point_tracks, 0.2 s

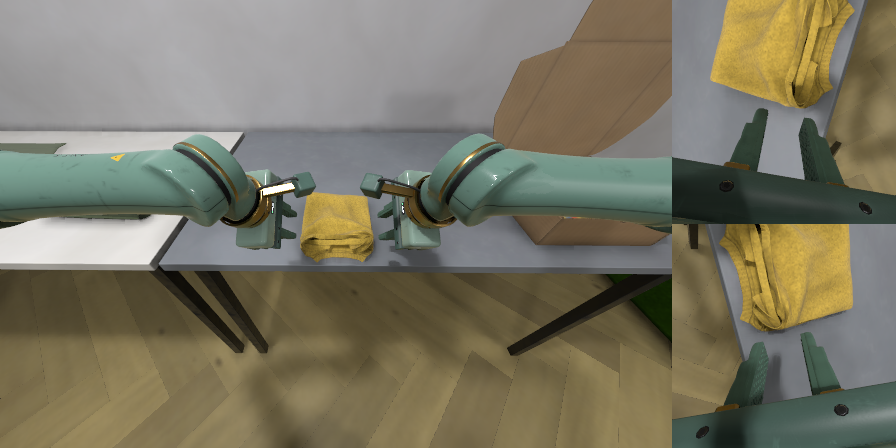R 94 2 427, -24 22 95, -1 -97 22, 33. L -89 1 428, 24 21 95, 1 98 -22, 32. Base. Head 0 45. Camera 424, 0 -71 -71
0: (422.9, 205.9, 0.313)
1: (385.1, 238.0, 0.421)
2: (383.6, 210.8, 0.433)
10: (251.0, 205.5, 0.314)
11: (288.0, 236.7, 0.422)
12: (288.9, 210.3, 0.434)
base: (0.000, 0.000, 0.000)
head: (-0.001, 0.786)

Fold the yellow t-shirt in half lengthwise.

0: (420.7, 205.7, 0.317)
1: (383.8, 237.5, 0.425)
2: (382.3, 210.6, 0.437)
10: (252.9, 205.0, 0.317)
11: (289.1, 236.0, 0.425)
12: (290.0, 209.9, 0.437)
head: (0.000, 0.785)
